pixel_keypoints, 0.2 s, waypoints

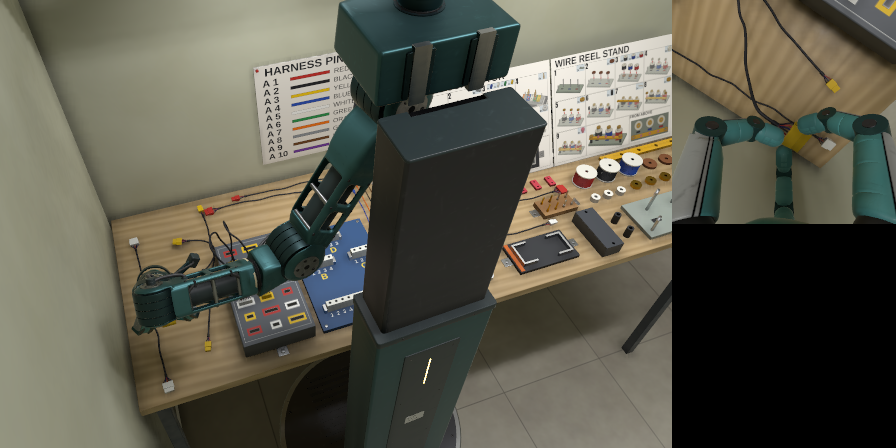R -347 186 1210, -10 48 87, 34 84 -43, 23, tips 0 -10 129, 21 12 138, -22 12 138. Base. Camera 1924, 2 -67 -75

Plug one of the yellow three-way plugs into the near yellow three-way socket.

R328637509336658506339676511t500501499i478487483m522487483 B499500500
